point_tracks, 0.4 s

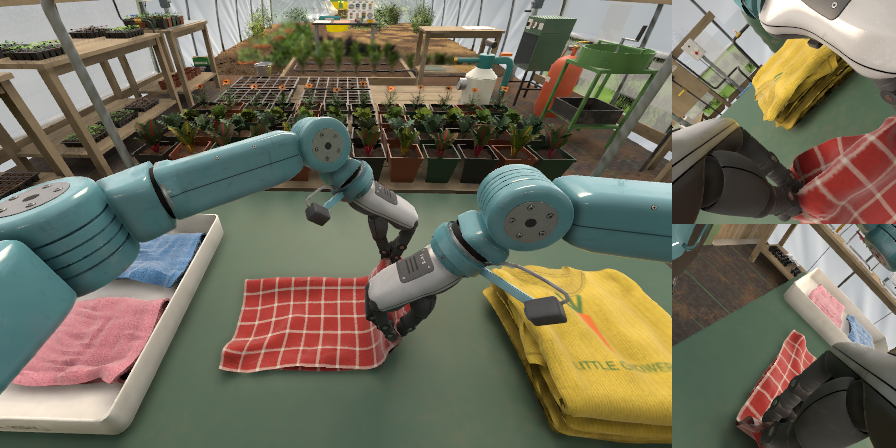R 79 144 392, 3 77 64, -100 2 2, 0, tips 15 36 126, 22 49 125, 6 49 126. L 88 52 484, 3 76 65, -100 3 2, 0, tips 13 -45 125, 22 -56 127, 3 -45 124. Base. Head 0 40. Camera 451, 0 -77 -64
0: (403.2, 270.3, 0.315)
1: (399.9, 327.9, 0.392)
2: (385.3, 328.2, 0.392)
3: (0.015, 0.036, 0.126)
4: (0.022, 0.049, 0.125)
5: (0.006, 0.049, 0.126)
10: (394.0, 194.8, 0.406)
11: (380.9, 253.6, 0.484)
12: (392.8, 253.3, 0.484)
13: (0.013, -0.045, 0.125)
14: (0.022, -0.056, 0.127)
15: (0.003, -0.045, 0.124)
base: (0.000, 0.000, 0.000)
head: (0.000, 0.699)

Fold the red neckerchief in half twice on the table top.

0: (389.7, 265.5, 0.308)
1: (391.6, 325.0, 0.385)
2: (376.7, 325.4, 0.386)
3: (0.020, 0.073, 0.107)
4: (0.018, 0.029, 0.114)
5: (0.005, 0.036, 0.119)
10: (382.8, 189.4, 0.400)
11: (373.1, 249.8, 0.478)
12: (385.1, 249.3, 0.477)
13: (0.019, -0.080, 0.107)
14: (0.018, -0.026, 0.113)
15: (0.005, -0.038, 0.119)
